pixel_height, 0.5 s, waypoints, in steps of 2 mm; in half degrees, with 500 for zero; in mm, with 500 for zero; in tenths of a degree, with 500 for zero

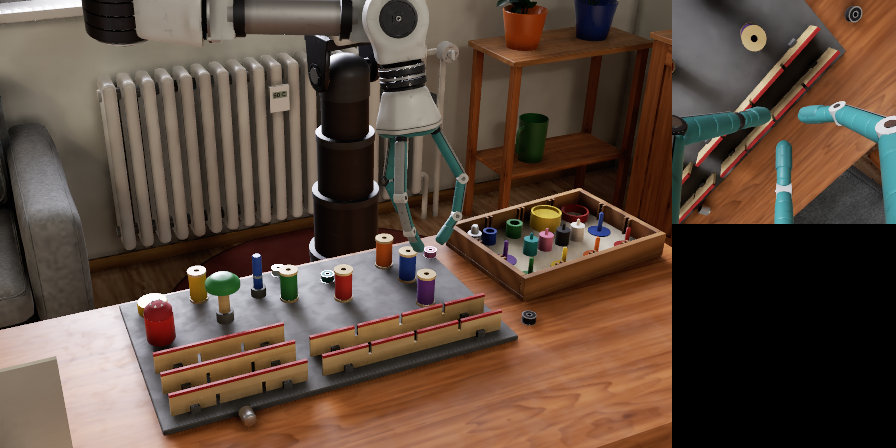R 114 543 994, 15 97 -21, 56 -26 -79, 29, tips 0 -20 199, 18 11 199, -18 10 199. Base. Camera 1534, 0 46 89, 100 1 0

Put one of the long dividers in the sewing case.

R424242492497526498502t500499500i500500501m500500501 B500500500
